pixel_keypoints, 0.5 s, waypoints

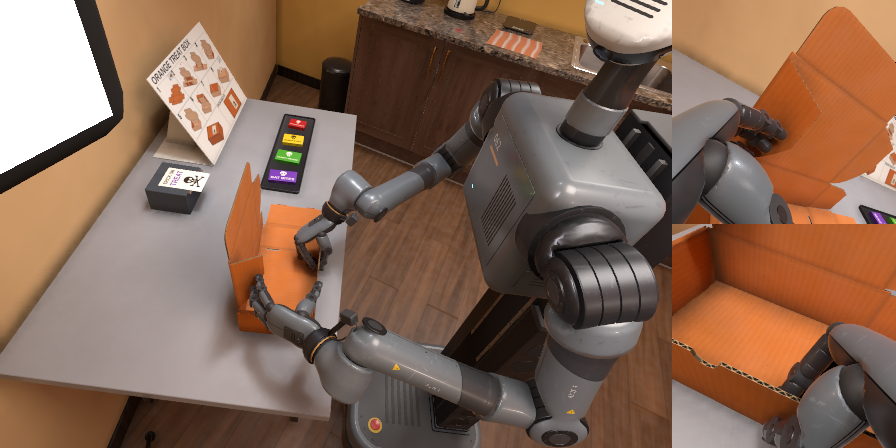R -59 106 967, 4 92 40, -100 5 1, 0, tips 17 27 122, 23 40 121, 6 41 120, -12 43 117. L -96 123 773, -7 -53 85, 99 6 12, 96, tips 17 13 122, 29 -105 123, 6 -106 125, -18 -107 121. Base. Camera 804, 12 -68 -73

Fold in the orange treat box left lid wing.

R472504512481567512473569512t504533487i499488493m500497499r500501501 L425647509460583507402578509t500500500i500500501m500498500r500499500 B500500499
